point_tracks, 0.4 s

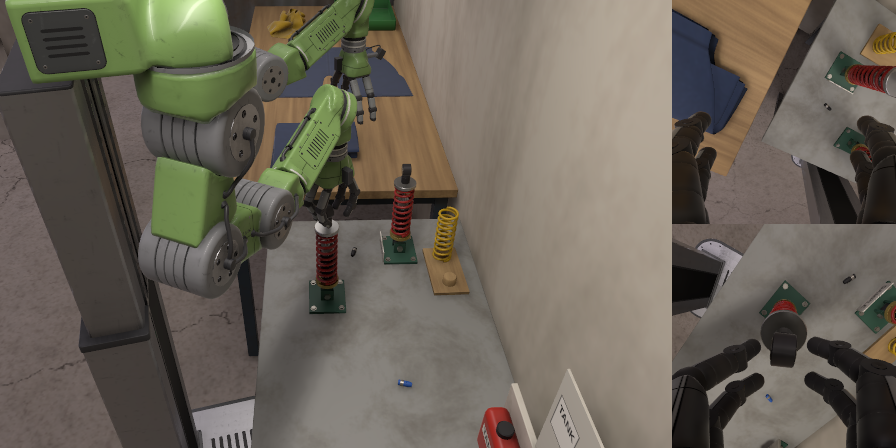R -9 -24 1246, -1 78 62, 71 -43 55, 41, tips 18 -28 147, 18 29 147, -18 27 146, -18 -27 146. L 41 -305 1462, -1 78 63, 47 55 -68, 126, tips 18 74 147, 18 -74 147, -18 -74 147, -18 74 147. Base. Camera 1038, 1 -78 -63
0: (331.4, 165.7, 1.171)
1: (320.7, 218.0, 1.229)
2: (340.8, 206.3, 1.263)
3: (0.018, -0.028, 0.147)
4: (0.018, 0.029, 0.147)
5: (-0.018, 0.027, 0.146)
6: (-0.018, -0.027, 0.146)
10: (352.1, 59.3, 1.387)
11: (365.4, 116.3, 1.412)
12: (337.3, 92.8, 1.512)
13: (0.018, 0.074, 0.147)
14: (0.018, -0.074, 0.147)
15: (-0.018, -0.074, 0.147)
16: (-0.018, 0.074, 0.147)
base: (0.000, 0.000, 0.000)

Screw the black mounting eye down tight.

0: (331.9, 162.6, 1.180)
1: (331.9, 217.2, 1.231)
2: (330.6, 200.5, 1.279)
6: (-0.018, -0.028, 0.146)
10: (352.1, 59.3, 1.387)
11: (365.4, 116.4, 1.412)
12: (337.3, 92.9, 1.512)
